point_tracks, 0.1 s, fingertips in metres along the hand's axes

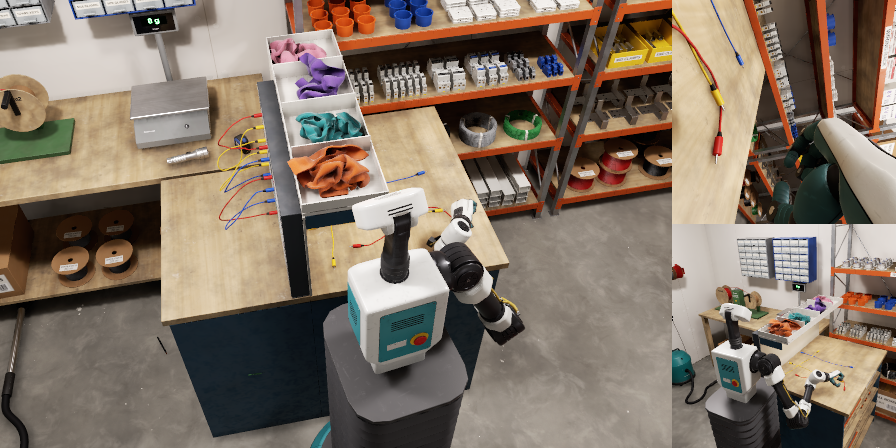R 448 -24 2163, 59 18 79, -23 -90 37, 8, tips 18 31 106, 18 64 107, 7 44 74, -10 41 66, -21 39 59. Base. Camera 1691, -3 -68 -73
0: (452.4, 209.1, 2.068)
1: (469.5, 219.6, 2.157)
2: (467.0, 212.2, 2.168)
3 thumb: (0.018, 0.031, 0.106)
4 index: (0.018, 0.064, 0.107)
5 middle: (0.007, 0.044, 0.074)
6 ring: (-0.010, 0.041, 0.066)
7 little: (-0.021, 0.039, 0.059)
base: (0.000, 0.000, 0.000)

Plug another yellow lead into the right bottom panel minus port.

0: (449.0, 207.8, 2.072)
1: (464.2, 216.7, 2.168)
2: (461.5, 209.1, 2.176)
4 index: (0.018, 0.063, 0.108)
5 middle: (0.007, 0.044, 0.073)
7 little: (-0.021, 0.039, 0.060)
